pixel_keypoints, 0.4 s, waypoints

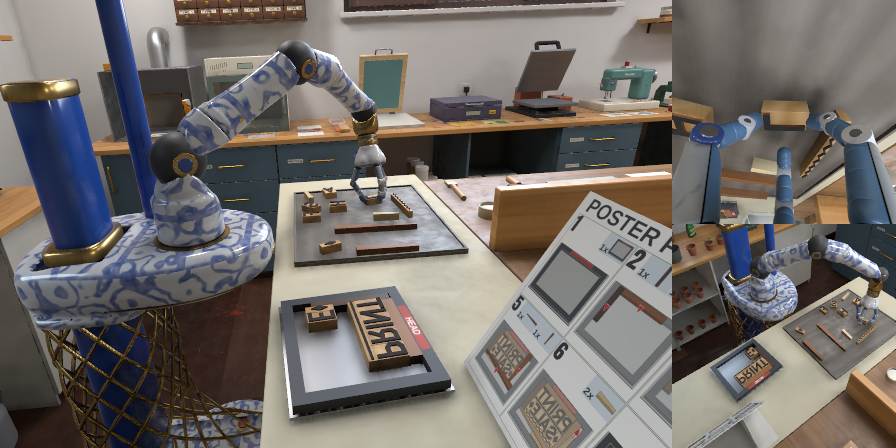R 116 -85 1266, 14 98 15, 98 -12 -17, 51, tips 0 -35 147, 30 20 148, -26 15 147. Base. Camera 452, -4 -92 -39

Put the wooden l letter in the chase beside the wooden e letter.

R532397501528458500547455501t500500498i498495498m498501499 B500500500
